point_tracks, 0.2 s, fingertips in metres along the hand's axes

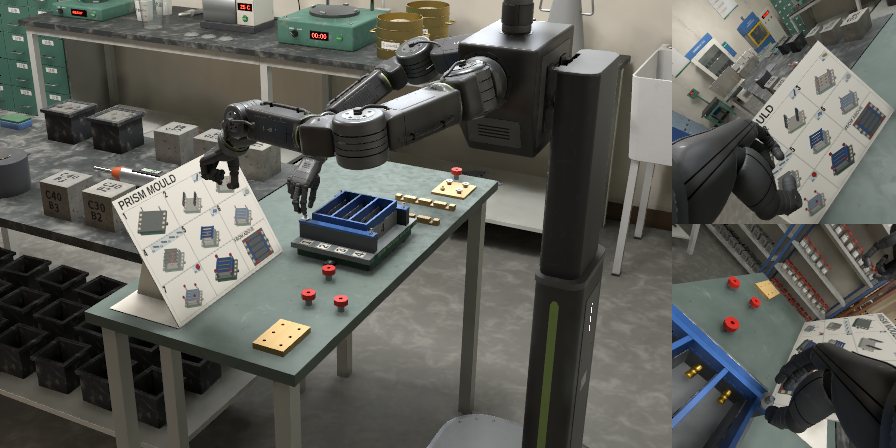R -72 -41 2280, -5 89 44, -48 37 -80, 27, tips 12 20 104, 20 59 106, 5 59 105, -9 34 53, -19 34 48. L -234 -76 1968, 1 91 41, 72 28 -63, 11, tips 14 -23 91, 14 -56 92, 6 -37 62, -8 -34 56, -18 -33 50. Base. Camera 1815, -1 -91 -41
0: (307.4, 160.4, 2.226)
1: (310.2, 202.6, 2.298)
2: (300.5, 209.4, 2.261)
3 thumb: (0.012, 0.020, 0.104)
4 index: (0.020, 0.059, 0.106)
5 middle: (0.005, 0.059, 0.105)
6 ring: (-0.009, 0.034, 0.053)
7 little: (-0.019, 0.034, 0.048)
10: (220.1, 132.5, 1.918)
11: (228.5, 188.6, 1.958)
12: (218.9, 184.9, 1.978)
13 thumb: (0.014, -0.023, 0.091)
14 index: (0.014, -0.056, 0.092)
15 middle: (0.006, -0.037, 0.062)
16 ring: (-0.008, -0.034, 0.056)
17 little: (-0.018, -0.033, 0.050)
base: (0.000, 0.000, 0.000)

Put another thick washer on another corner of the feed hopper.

0: (307.3, 159.8, 2.226)
1: (310.2, 202.0, 2.298)
2: (300.4, 208.9, 2.260)
3 thumb: (0.013, 0.020, 0.104)
6 ring: (-0.009, 0.034, 0.055)
7 little: (-0.018, 0.034, 0.048)
10: (220.2, 132.4, 1.918)
11: (228.5, 188.5, 1.958)
12: (218.9, 184.8, 1.978)
14 index: (0.014, -0.057, 0.092)
16 ring: (-0.008, -0.034, 0.055)
